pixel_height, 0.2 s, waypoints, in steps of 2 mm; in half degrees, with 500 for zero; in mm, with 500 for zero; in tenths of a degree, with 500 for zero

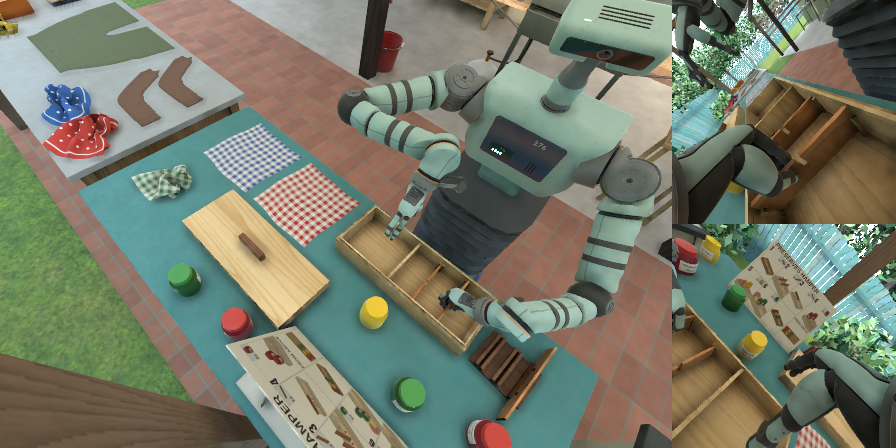R 219 666 450, 0 100 0, -68 0 -73, 81, tips 13 -10 103, 18 89 104, 3 90 105. L 362 810 288, -5 100 6, 71 7 -70, 0, tips 13 -32 103, 18 -44 105, 4 -44 105. Base. Camera 1646, 6 83 55, 100 -7 0

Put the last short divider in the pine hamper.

R402224490 L447305415t504468481i497523486m501514492
